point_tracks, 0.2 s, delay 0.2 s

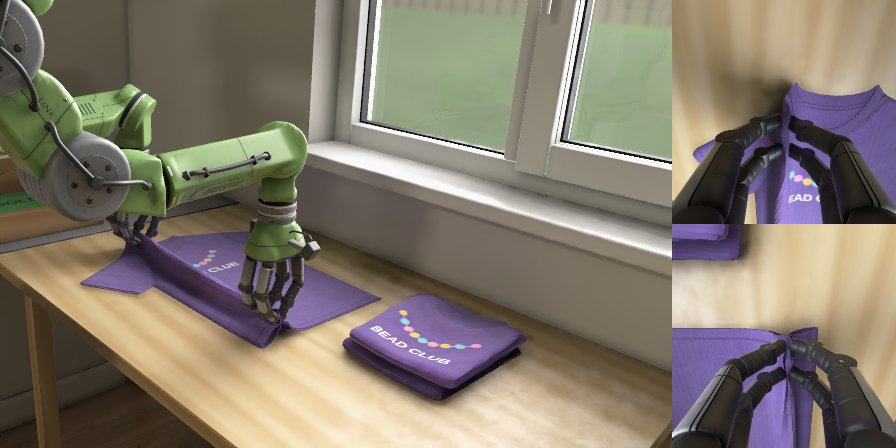R -101 133 1034, -7 94 32, -68 19 -71, 1, tips 18 -3 147, 18 14 147, -18 12 147, -18 -5 147. L -399 24 1294, -7 94 32, 68 -19 71, 0, tips 18 8 146, 18 -9 146, -18 -8 147, -18 9 147. Base. Camera 513, 7 -94 -32
0: (274.6, 235.9, 0.995)
1: (276.4, 304.7, 1.042)
2: (266.8, 308.3, 1.027)
3: (0.018, -0.003, 0.147)
4: (0.018, 0.014, 0.147)
5: (-0.018, 0.012, 0.147)
6: (-0.018, -0.005, 0.147)
10: (132.8, 176.9, 1.255)
11: (139.3, 234.2, 1.301)
12: (130.1, 236.3, 1.287)
13: (0.018, 0.008, 0.146)
14: (0.018, -0.009, 0.146)
15: (-0.018, -0.008, 0.147)
16: (-0.018, 0.009, 0.147)
base: (0.000, 0.000, 0.000)

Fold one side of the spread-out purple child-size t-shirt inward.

0: (283.8, 213.4, 0.996)
1: (285.0, 283.2, 1.042)
2: (275.7, 286.5, 1.028)
3: (0.018, 0.028, 0.125)
4: (0.018, -0.030, 0.116)
5: (-0.018, -0.033, 0.116)
6: (-0.018, 0.036, 0.114)
10: (139.8, 159.3, 1.256)
11: (145.9, 217.2, 1.302)
12: (137.0, 219.0, 1.287)
13: (0.018, -0.022, 0.127)
14: (0.018, 0.033, 0.116)
15: (-0.018, 0.035, 0.115)
16: (-0.018, -0.032, 0.117)
